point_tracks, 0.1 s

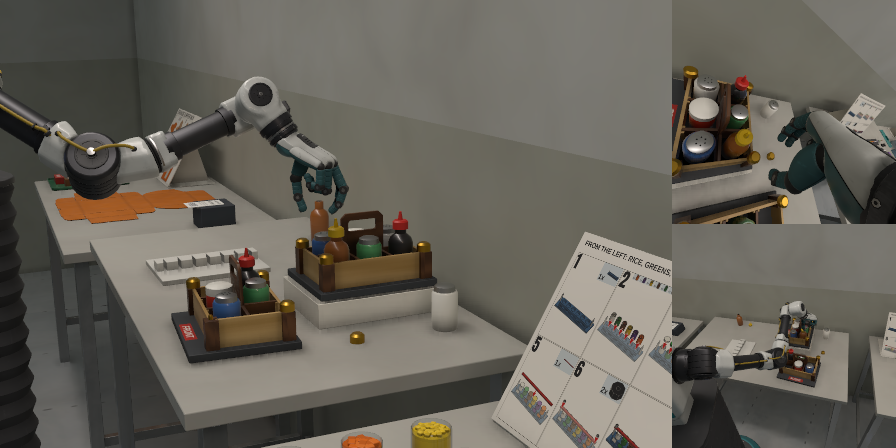R -33 -35 1692, 3 98 21, 97 2 -22, 43, tips 15 18 124, 24 76 126, 6 76 126, -10 40 66, -21 39 59. Base. Camera 1431, -2 -97 -23
0: (315.1, 139.3, 1.667)
1: (300.7, 203.8, 1.699)
2: (333.8, 204.4, 1.685)
3: (0.015, 0.018, 0.124)
4: (0.024, 0.076, 0.126)
5: (0.006, 0.076, 0.126)
6: (-0.010, 0.040, 0.066)
7: (-0.021, 0.039, 0.059)
base: (0.000, 0.000, 0.000)

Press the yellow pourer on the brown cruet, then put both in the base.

0: (315.1, 139.2, 1.667)
1: (300.8, 203.6, 1.700)
2: (333.6, 204.2, 1.686)
6: (-0.010, 0.041, 0.066)
base: (0.014, -0.009, 0.103)
